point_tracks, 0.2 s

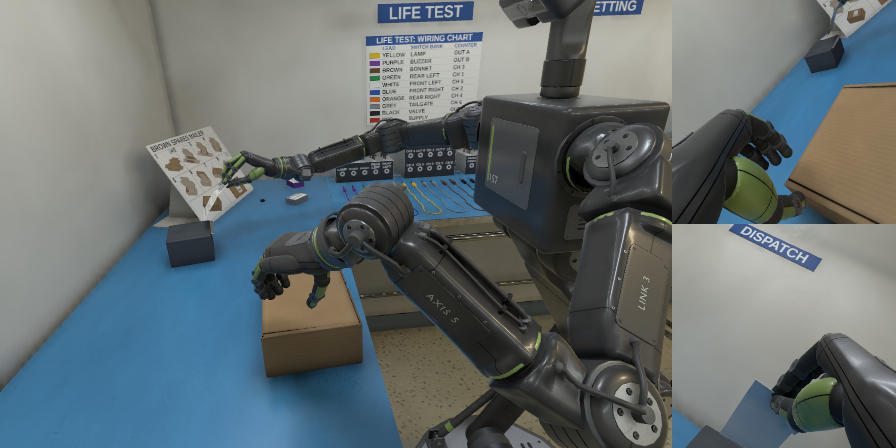R -285 -111 1029, -74 63 -23, -44 -71 -54, 0, tips 15 43 124, 19 53 126, 4 52 126, -12 47 120, -27 49 109. L -58 100 577, -10 78 62, 84 40 -37, 37, tips 15 -20 125, 21 -73 125, 4 -72 125, -13 -74 121, -27 -75 109. Base. Camera 1365, -4 -93 -38
0: (262.9, 154.2, 1.056)
1: (229.7, 184.0, 1.034)
2: (225.3, 178.2, 1.023)
3: (0.015, 0.043, 0.124)
4: (0.019, 0.053, 0.126)
5: (0.004, 0.052, 0.126)
6: (-0.012, 0.047, 0.120)
7: (-0.027, 0.049, 0.109)
10: (299.5, 227.6, 0.503)
11: (312.0, 299.1, 0.567)
12: (280.9, 281.4, 0.588)
13: (0.015, -0.020, 0.125)
14: (0.021, -0.073, 0.125)
15: (0.004, -0.072, 0.125)
16: (-0.013, -0.074, 0.121)
17: (-0.027, -0.075, 0.109)
base: (0.000, 0.000, 0.000)

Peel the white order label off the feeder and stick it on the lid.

0: (265.8, 144.9, 1.051)
1: (232.6, 174.7, 1.029)
2: (228.1, 168.8, 1.018)
3: (0.017, 0.061, 0.116)
4: (0.020, 0.039, 0.120)
5: (0.005, 0.046, 0.123)
6: (-0.012, 0.047, 0.121)
10: (299.7, 227.5, 0.503)
11: (312.2, 299.0, 0.567)
12: (281.0, 281.3, 0.588)
15: (0.004, -0.073, 0.125)
